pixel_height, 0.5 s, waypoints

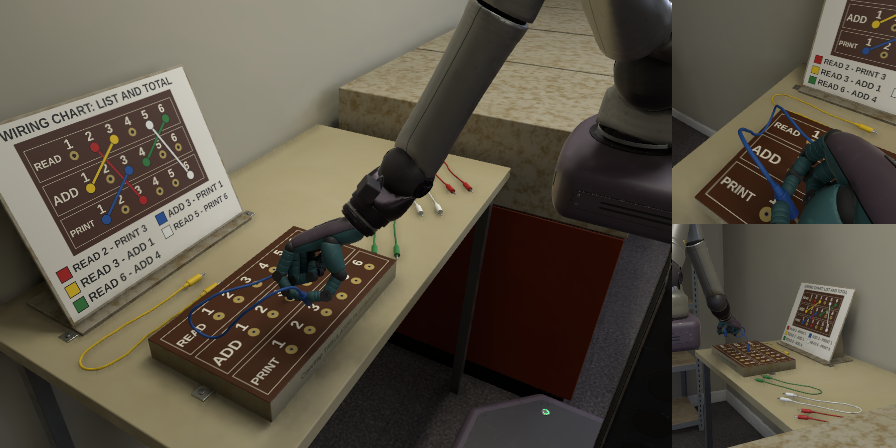R -46 499 597, -16 84 -52, -95 1 31, 0, tips 20 35 106, 19 56 108, 7 45 62, -10 43 56, -22 42 51. Base. Camera 612, 0 52 85, 100 0 0

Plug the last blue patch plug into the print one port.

R291321078484508507499t500509495i502492495m500500500r500500500l500500500 B500500500
